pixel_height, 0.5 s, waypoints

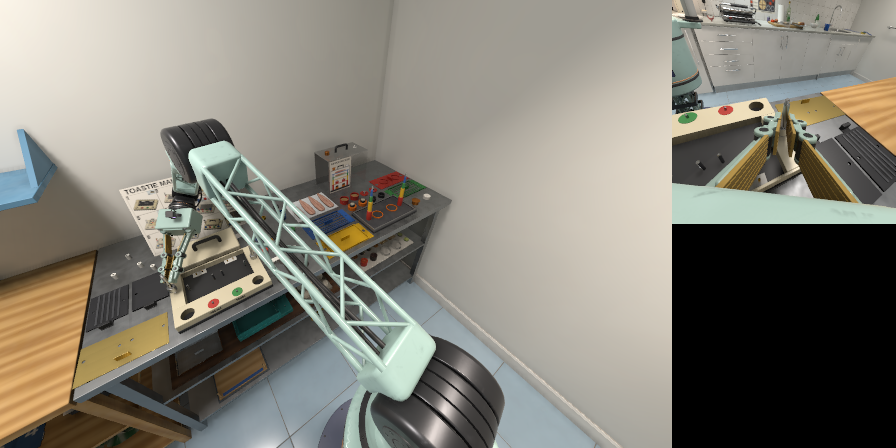R -572 635 473, 6 49 -87, -100 0 -7, 10. Base. Camera 743, 0 64 76, 100 0 0

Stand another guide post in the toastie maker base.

R169276104500500500490
